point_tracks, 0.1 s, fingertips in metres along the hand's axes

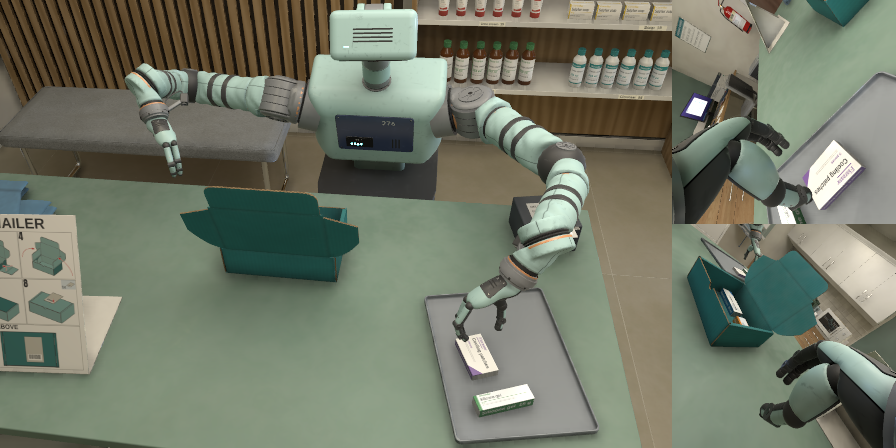R -364 -128 1419, 13 88 47, 34 40 -85, 35, tips 13 15 104, 18 63 105, 4 63 105. L 254 183 1093, 8 85 53, 97 -18 14, 52, tips 12 -8 105, 18 -72 106, 4 -72 105. Base. Camera 967, -4 -75 -67
0: (161.2, 116.5, 1.363)
1: (173.4, 163.0, 1.442)
2: (176.3, 170.9, 1.395)
3 thumb: (0.013, 0.015, 0.104)
4 index: (0.018, 0.063, 0.105)
5 middle: (0.004, 0.063, 0.105)
10: (483.4, 272.6, 1.029)
11: (499.2, 323.7, 1.098)
12: (460.7, 331.8, 1.088)
13 thumb: (0.012, -0.008, 0.105)
14 index: (0.018, -0.072, 0.106)
15 middle: (0.004, -0.072, 0.105)
base: (0.000, 0.000, 0.000)

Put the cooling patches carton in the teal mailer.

0: (161.2, 116.5, 1.363)
1: (173.4, 162.9, 1.443)
2: (176.4, 170.9, 1.395)
5 middle: (0.004, 0.064, 0.105)
10: (482.9, 277.7, 1.037)
11: (502.4, 327.3, 1.106)
12: (456.4, 337.0, 1.094)
13 thumb: (0.012, 0.000, 0.104)
14 index: (0.018, -0.079, 0.105)
15 middle: (0.003, -0.078, 0.105)
